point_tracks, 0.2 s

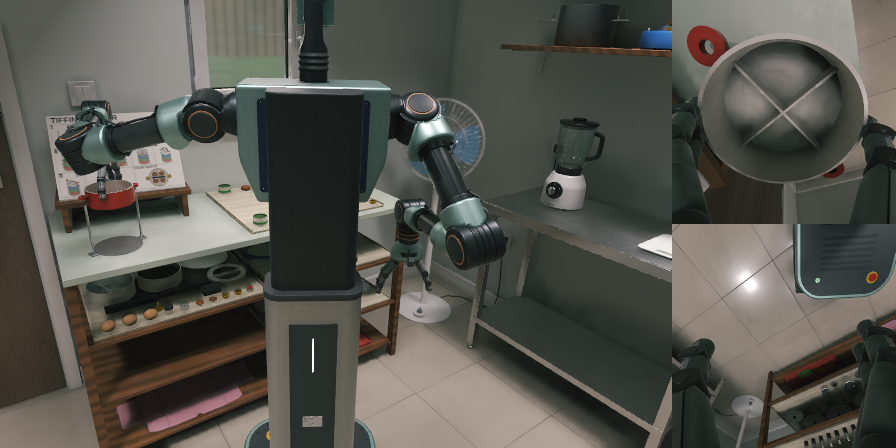R 196 183 1339, -3 93 38, -100 0 -7, 126, tips 0 -75 146, 12 74 147, -12 74 147. L -710 -112 1444, -3 92 38, 16 38 -91, 126, tips 0 76 144, 12 -77 144, -12 -77 144. Base. Camera 1465, 3 -93 -38
0: (405.9, 248.4, 1.294)
1: (427.0, 285.5, 1.344)
2: (377.4, 285.9, 1.334)
3: (0.000, -0.075, 0.146)
4: (0.012, 0.074, 0.147)
5: (-0.012, 0.074, 0.147)
10: (102.4, 149.7, 1.398)
11: (101.7, 195.0, 1.378)
12: (115.0, 180.4, 1.511)
13: (0.000, 0.076, 0.144)
14: (0.012, -0.077, 0.144)
15: (-0.012, -0.077, 0.144)
base: (0.000, 0.000, 0.000)

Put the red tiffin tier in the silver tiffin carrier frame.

0: (405.9, 248.4, 1.294)
1: (427.1, 285.6, 1.344)
2: (377.5, 285.9, 1.334)
10: (102.7, 152.1, 1.401)
11: (102.2, 197.1, 1.383)
12: (115.2, 182.7, 1.512)
13: (0.000, 0.065, 0.148)
14: (0.012, -0.067, 0.148)
15: (-0.012, -0.067, 0.148)
